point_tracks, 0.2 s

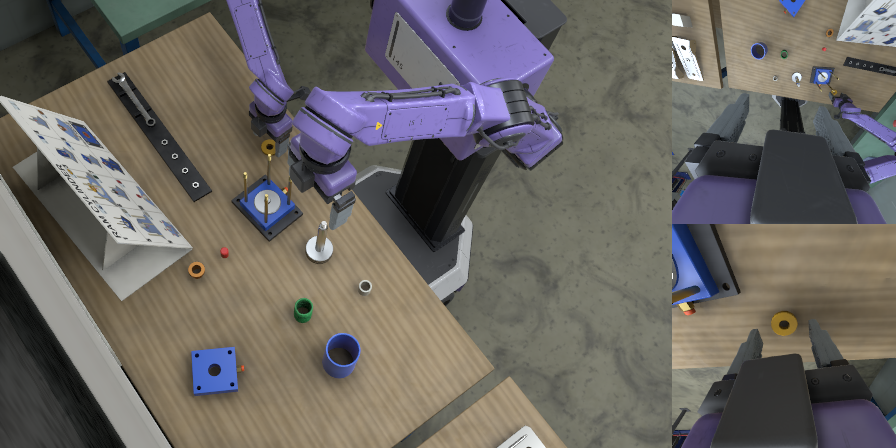R -155 -198 1884, -9 41 91, -68 -69 24, 68. L -27 -45 1211, -9 41 91, -59 -76 28, 94. Base. Camera 1688, 9 -41 -91
0: (269.8, 111.3, 1.775)
1: (281.5, 151.2, 1.873)
2: (256.8, 126.4, 1.895)
10: (322.9, 154.5, 1.102)
11: (295.4, 165.2, 1.227)
12: (339.2, 221.9, 1.195)
base: (0.000, 0.000, 0.000)

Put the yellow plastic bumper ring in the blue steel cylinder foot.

0: (269.7, 112.1, 1.778)
1: (281.3, 151.9, 1.876)
2: (256.7, 127.1, 1.898)
10: (323.0, 154.4, 1.102)
11: (295.5, 165.1, 1.227)
12: (339.3, 221.7, 1.195)
